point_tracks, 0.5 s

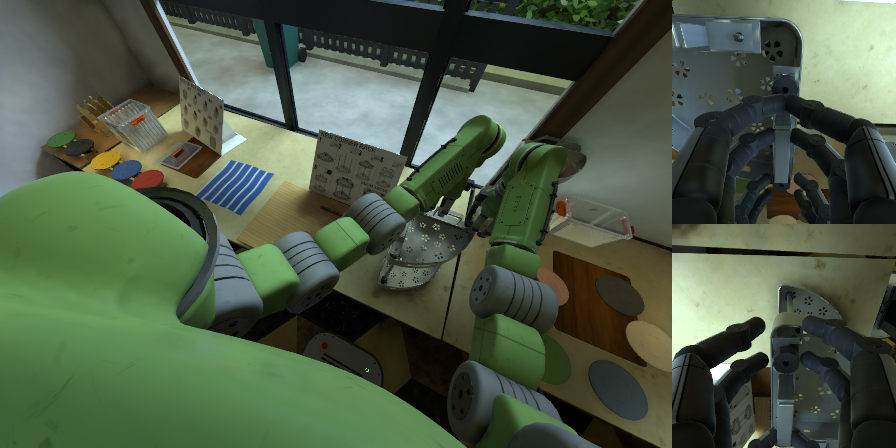R 432 2 696, 0 53 85, -38 79 -49, 30, tips 18 -23 146, 18 23 147, -18 23 147, -18 -23 146. L 315 -55 705, 0 53 85, 43 -77 48, 0, tips 18 6 142, 18 -5 141, -18 -14 146, -18 12 146. Base. Camera 908, 0 -53 -85
0: (498.1, 200.0, 0.594)
1: (474.8, 217.4, 0.708)
2: (473.5, 230.2, 0.684)
3: (0.018, -0.023, 0.146)
4: (0.018, 0.023, 0.147)
5: (-0.018, 0.023, 0.147)
6: (-0.018, -0.023, 0.146)
10: (452.0, 179.2, 0.604)
11: (435.8, 203.4, 0.710)
12: (434.5, 208.0, 0.701)
13: (0.018, 0.006, 0.142)
14: (0.018, -0.005, 0.141)
15: (-0.018, -0.014, 0.146)
16: (-0.018, 0.012, 0.146)
base: (0.000, 0.000, 0.000)

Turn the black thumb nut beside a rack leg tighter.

0: (497.8, 198.0, 0.597)
1: (472.4, 217.0, 0.708)
2: (476.0, 227.1, 0.688)
3: (0.018, -0.015, 0.144)
4: (0.018, 0.011, 0.143)
5: (-0.018, 0.012, 0.143)
6: (-0.018, -0.012, 0.143)
10: (452.0, 179.1, 0.603)
11: (435.8, 203.3, 0.710)
12: (434.5, 208.0, 0.700)
13: (0.018, 0.000, 0.138)
14: (0.018, 0.006, 0.135)
15: (-0.018, 0.010, 0.134)
16: (-0.018, -0.012, 0.133)
